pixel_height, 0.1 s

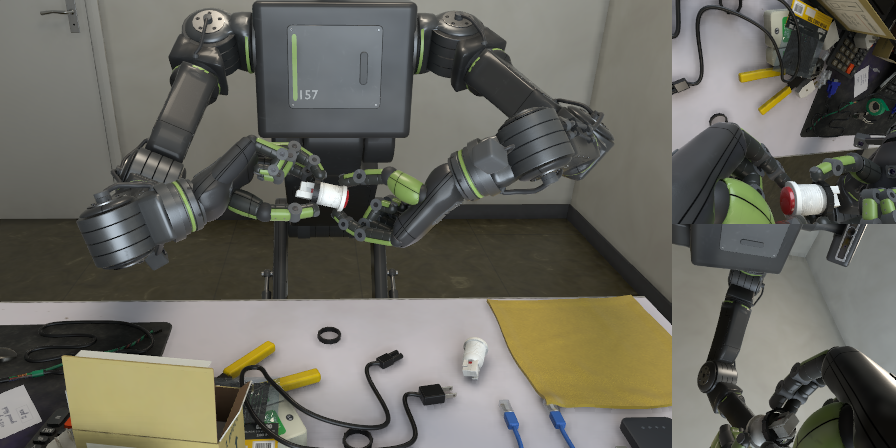R -28 256 648, 97 22 4, 11 -62 78, 28, tips 15 23 124, 24 65 125, 7 67 126, -10 42 60, -22 40 54. L 14 266 647, -90 -6 44, 18 -96 24, 15, tips 15 -26 123, 15 -66 125, 7 -45 63, -10 -43 56, -22 -42 51. Camera 499, 0 42 91, 100 -1 0

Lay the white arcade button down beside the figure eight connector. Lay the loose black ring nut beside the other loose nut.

R301188246500500500485t500507499i500498499m499495498r500500500l500500500 L344199233500500500485t503477493i504522493r500500500l500500500
